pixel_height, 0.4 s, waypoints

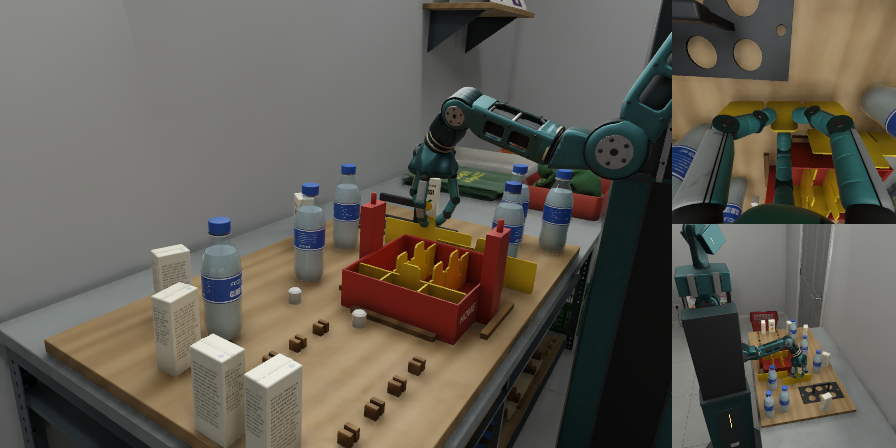R 205 333 1030, 0 100 0, 47 0 -88, 23, tips 0 -20 153, 17 10 153, -17 10 153. Base. Camera 434, 1 32 95, 100 -3 0

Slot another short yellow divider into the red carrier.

R428217101500500500483t500510500i492495500m506496500
